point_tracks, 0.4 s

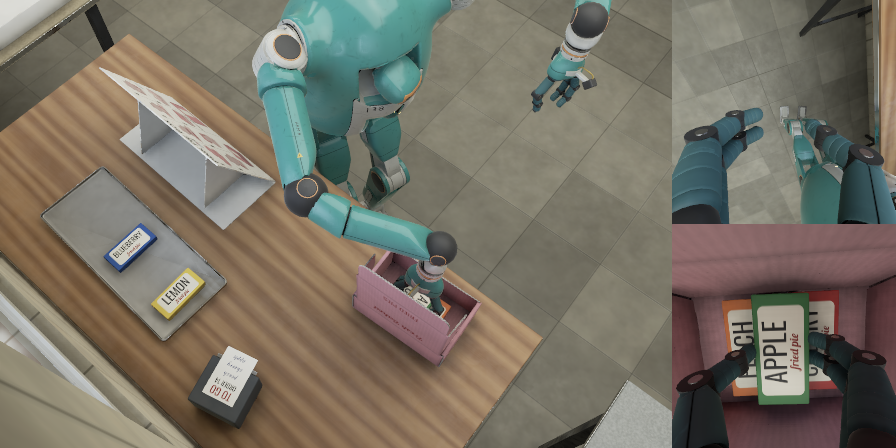R 181 194 1511, -15 61 78, -79 -54 28, 55, tips 0 -39 145, 12 33 146, -12 33 146. L 504 -290 1522, -10 57 81, -87 35 -36, 46, tips 0 32 146, 12 -31 146, -12 -31 146. Base. Camera 1479, -1 -45 -89
0: (424.8, 277.5, 1.417)
1: (425.0, 314.6, 1.500)
2: (398.8, 296.3, 1.521)
3: (0.000, -0.039, 0.145)
4: (0.012, 0.033, 0.146)
5: (-0.012, 0.033, 0.146)
10: (567.1, 61.9, 1.425)
11: (536.5, 105.1, 1.511)
12: (557.3, 97.3, 1.534)
13: (0.000, 0.032, 0.146)
14: (0.012, -0.031, 0.146)
15: (-0.012, -0.031, 0.146)
base: (0.000, 0.000, 0.000)

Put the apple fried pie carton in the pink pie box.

0: (424.8, 277.6, 1.417)
1: (425.1, 314.7, 1.500)
2: (398.6, 296.2, 1.521)
3: (0.000, -0.040, 0.145)
4: (0.012, 0.035, 0.146)
5: (-0.012, 0.035, 0.146)
10: (567.3, 61.9, 1.425)
11: (537.8, 104.8, 1.512)
12: (556.5, 97.8, 1.533)
13: (0.000, 0.027, 0.145)
14: (0.012, -0.027, 0.146)
15: (-0.012, -0.027, 0.146)
